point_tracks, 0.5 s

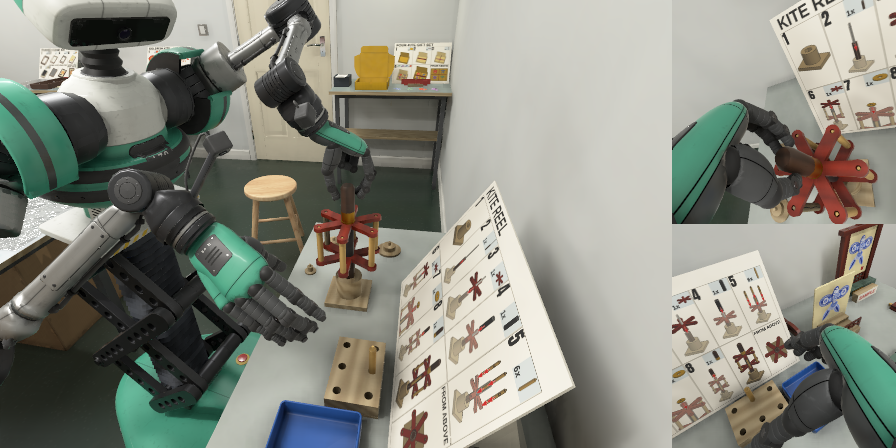R -54 87 486, 60 46 65, 48 45 -76, 96, tips 15 -12 123, 21 106 124, 4 106 125, -13 107 122, -28 104 102. L 22 -60 677, 2 85 52, -97 15 -21, 29, tips 15 -25 124, 24 -69 125, 6 -68 125, -10 -43 56, -22 -42 50. Base. Camera 549, -3 -85 -52
0: (221.8, 251.0, 0.407)
1: (278.5, 265.0, 0.529)
2: (313.1, 316.5, 0.442)
3: (0.015, -0.012, 0.123)
4: (0.021, 0.106, 0.124)
5: (0.004, 0.106, 0.125)
6: (-0.013, 0.107, 0.122)
7: (-0.028, 0.104, 0.102)
10: (346.9, 126.5, 0.615)
11: (334.3, 192.6, 0.672)
12: (359.8, 189.1, 0.682)
13: (0.015, -0.025, 0.124)
14: (0.024, -0.069, 0.125)
15: (0.006, -0.068, 0.125)
16: (-0.010, -0.043, 0.056)
17: (-0.022, -0.042, 0.050)
base: (0.000, 0.000, 0.000)

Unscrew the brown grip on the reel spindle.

0: (222.0, 251.2, 0.408)
1: (278.5, 265.3, 0.530)
2: (313.1, 316.8, 0.442)
10: (347.7, 127.3, 0.612)
11: (338.2, 187.1, 0.692)
12: (357.1, 196.1, 0.660)
13: (0.015, -0.024, 0.124)
15: (0.006, -0.070, 0.125)
16: (-0.010, -0.040, 0.064)
17: (-0.022, -0.040, 0.057)
